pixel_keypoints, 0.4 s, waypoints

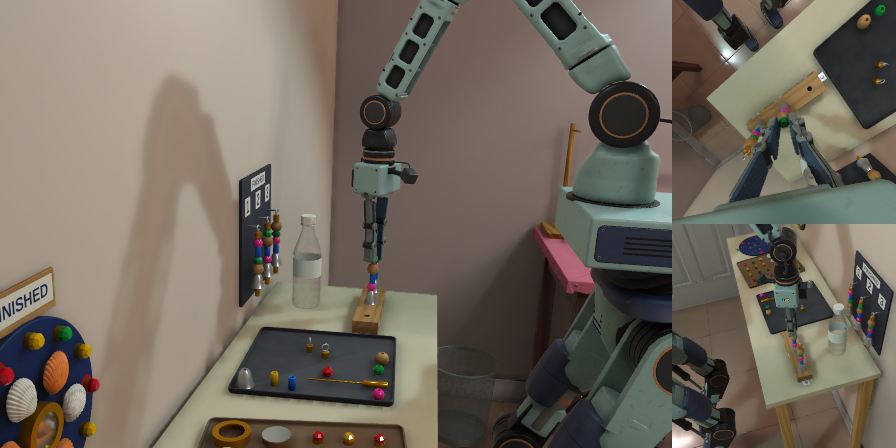R 77 55 1316, -4 97 24, -51 19 -84, 17. Base. Camera 499, 4 -97 -24

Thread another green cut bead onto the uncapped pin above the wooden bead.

R539456501543538506530546497 B500500500
